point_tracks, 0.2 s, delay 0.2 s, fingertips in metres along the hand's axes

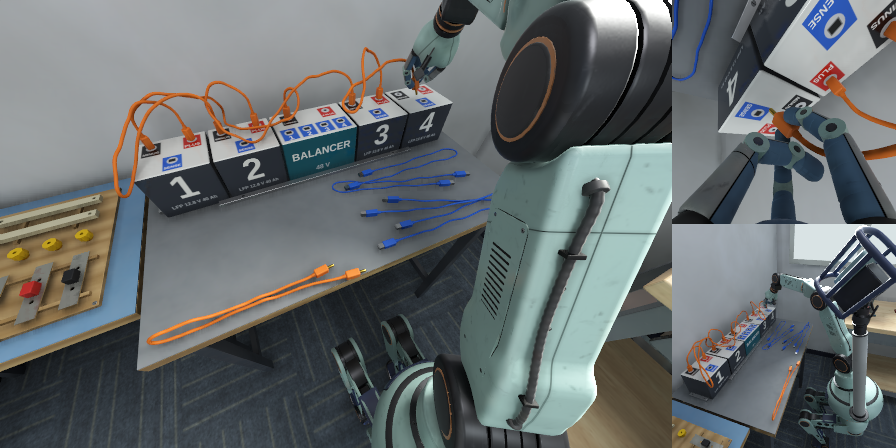R 211 -374 586, -4 10 99, -50 -87 6, 21, tips 0 28 102, 13 1 148, -13 6 149. Base. Camera 448, 0 -59 -81
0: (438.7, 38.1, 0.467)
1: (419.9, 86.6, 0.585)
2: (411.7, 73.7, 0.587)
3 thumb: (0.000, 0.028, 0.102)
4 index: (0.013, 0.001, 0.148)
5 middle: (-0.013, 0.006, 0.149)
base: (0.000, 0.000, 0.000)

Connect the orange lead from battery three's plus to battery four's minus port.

0: (437.2, 44.1, 0.512)
1: (408.3, 78.3, 0.629)
2: (406.2, 68.5, 0.625)
4 index: (-0.003, 0.002, 0.142)
5 middle: (0.003, 0.001, 0.142)
